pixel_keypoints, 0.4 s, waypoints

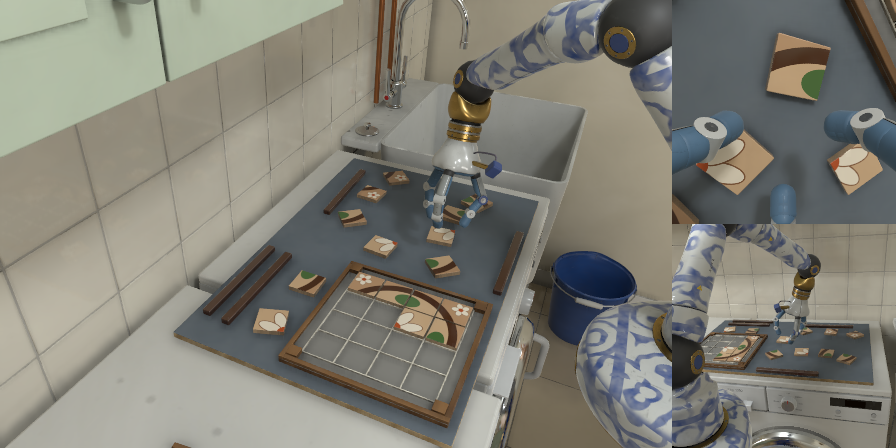R 205 -13 1047, -16 95 28, -99 -14 -6, 57, tips 0 -37 146, 31 18 146, -32 18 147. Base. Camera 651, 2 -83 -55

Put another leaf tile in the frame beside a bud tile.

R630378583635468583596459582t500500500i500500500m500500500 B500500500
